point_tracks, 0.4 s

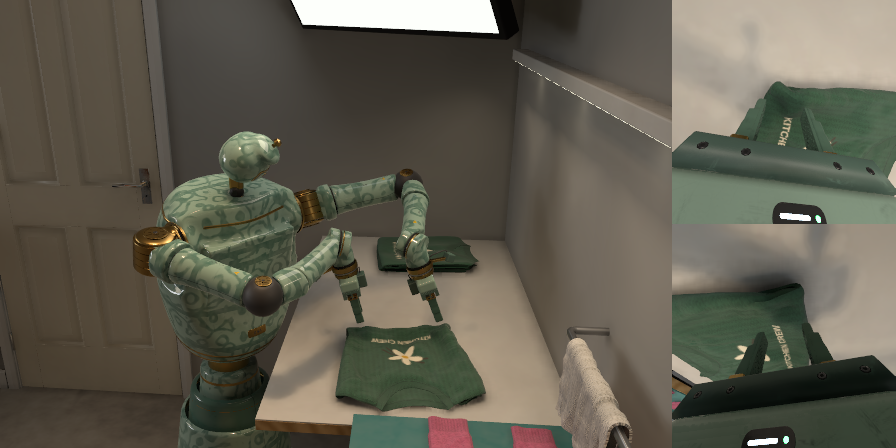R 61 242 1720, 27 91 32, -3 -33 94, 49. L 272 239 1722, 36 88 32, 2 33 -94, 50. Base. Camera 1708, -1 -94 -33
0: (345.9, 273.1, 1.682)
1: (358.5, 318.2, 1.688)
2: (356.8, 306.4, 1.753)
10: (421.6, 273.2, 1.684)
11: (437.6, 317.0, 1.690)
12: (433.3, 305.1, 1.755)
base: (0.000, 0.000, 0.000)

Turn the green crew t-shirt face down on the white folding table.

0: (346.0, 260.9, 1.674)
1: (358.5, 306.5, 1.676)
2: (356.8, 295.8, 1.742)
10: (422.0, 261.4, 1.676)
11: (438.2, 305.8, 1.678)
12: (433.9, 294.8, 1.745)
